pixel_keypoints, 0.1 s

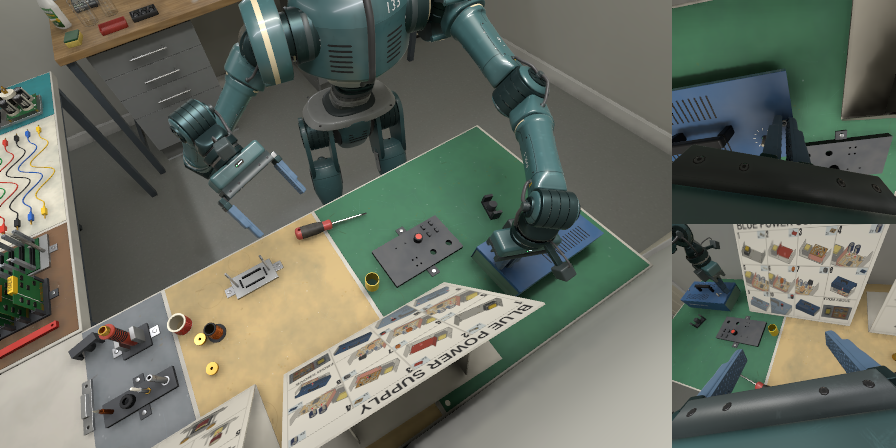R -108 -28 604, 66 70 26, -60 70 -37, 110. L 367 83 694, 9 52 85, -99 17 1, 8. Base. Camera 747, -9 -52 -85

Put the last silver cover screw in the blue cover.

R395405500 L689516499661554503671559495 B500500500
